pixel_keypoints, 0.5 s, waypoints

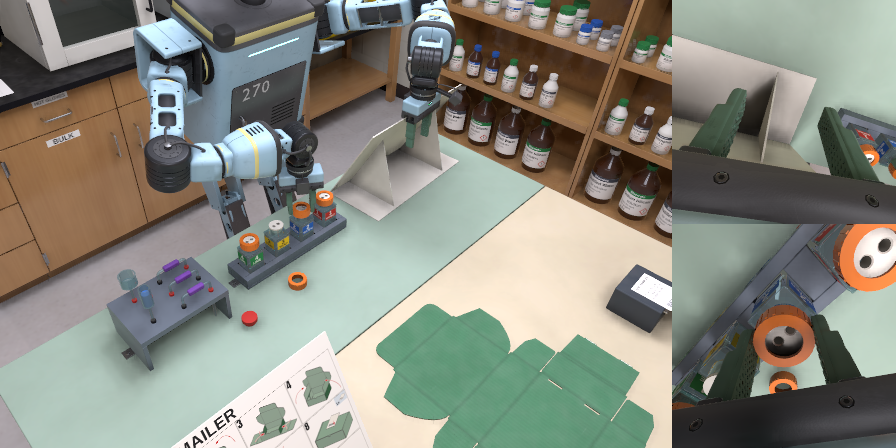R -91 -42 1463, -2 76 65, 98 -12 17, 46. L 214 -228 1470, -1 76 65, -62 50 -60, 62. Base. Camera 1044, 2 -76 -65

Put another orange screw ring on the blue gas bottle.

R463420501459468516471483485 L585307500 B500500500
